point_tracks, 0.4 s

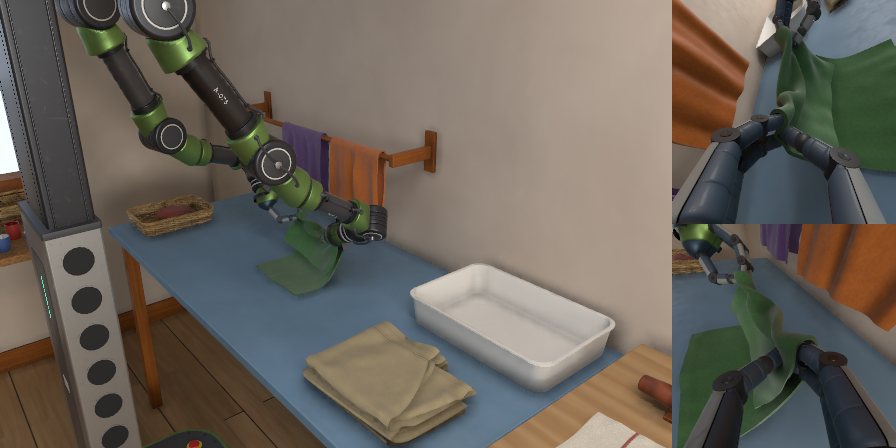R -1 36 1706, -12 9 99, 96 -25 14, 0, tips 0 -6 146, 12 3 148, -12 4 147. L -119 -26 1852, 82 54 -20, -57 80 -17, 0, tips 0 4 141, 12 -6 144, -12 -5 144. Base. Camera 811, -3 -93 -38
0: (339.9, 232.5, 1.587)
1: (331.2, 236.5, 1.705)
2: (337.9, 234.7, 1.707)
3: (0.000, -0.006, 0.146)
4: (0.012, 0.003, 0.148)
5: (-0.012, 0.004, 0.147)
10: (266.2, 194.1, 1.875)
11: (294.8, 217.2, 1.850)
12: (298.6, 212.1, 1.854)
13: (0.000, 0.004, 0.141)
14: (0.012, -0.006, 0.144)
15: (-0.012, -0.005, 0.144)
base: (0.000, 0.000, 0.000)

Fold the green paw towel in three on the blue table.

0: (336.8, 233.5, 1.581)
1: (328.2, 237.5, 1.698)
2: (334.9, 235.7, 1.701)
3: (0.000, 0.023, 0.127)
4: (0.012, -0.022, 0.133)
5: (-0.012, -0.019, 0.133)
10: (263.3, 194.6, 1.869)
11: (292.0, 217.8, 1.844)
12: (295.8, 212.7, 1.847)
13: (0.000, -0.014, 0.130)
14: (0.012, 0.009, 0.137)
15: (-0.012, 0.011, 0.136)
base: (0.007, 0.000, 0.000)
